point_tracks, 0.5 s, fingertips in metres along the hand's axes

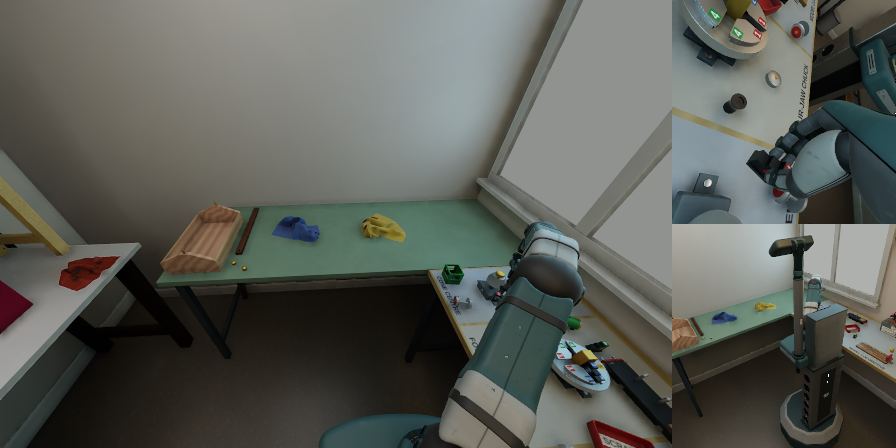R 558 242 757, -11 62 78, -38 70 -61, 9, tips 15 36 124, 23 60 125, 6 60 125. Base. Camera 744, 0 -80 -61
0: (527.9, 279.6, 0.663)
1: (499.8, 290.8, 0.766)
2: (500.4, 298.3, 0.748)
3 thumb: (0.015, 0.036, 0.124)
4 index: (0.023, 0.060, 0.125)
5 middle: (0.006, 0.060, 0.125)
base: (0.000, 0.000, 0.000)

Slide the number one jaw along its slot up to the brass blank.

0: (510.2, 284.6, 0.623)
1: (477.5, 293.5, 0.726)
2: (479.1, 299.7, 0.715)
3 thumb: (0.017, 0.055, 0.117)
4 index: (0.022, 0.050, 0.122)
5 middle: (0.006, 0.051, 0.121)
